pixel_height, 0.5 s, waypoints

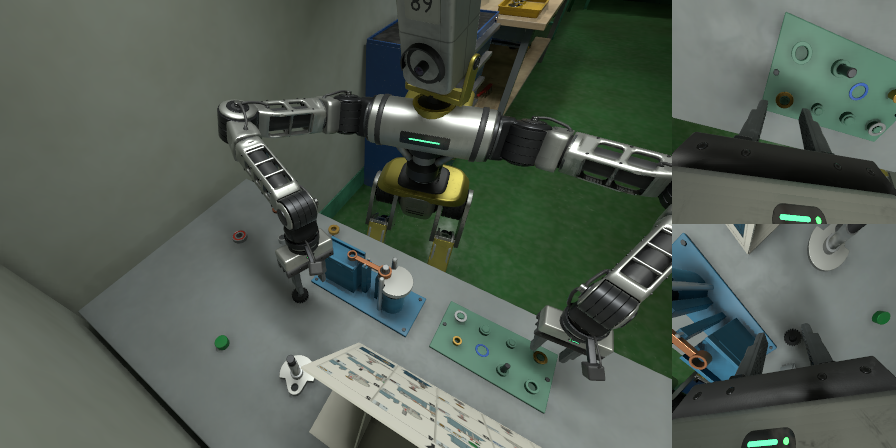R -92 622 378, 1 99 -13, -82 -7 -57, 48. L 416 703 243, 0 100 0, -88 0 48, 45. Base. Camera 764, -4 75 66, 100 5 0

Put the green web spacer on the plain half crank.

R237315082483550489500 L548349062 B500500500
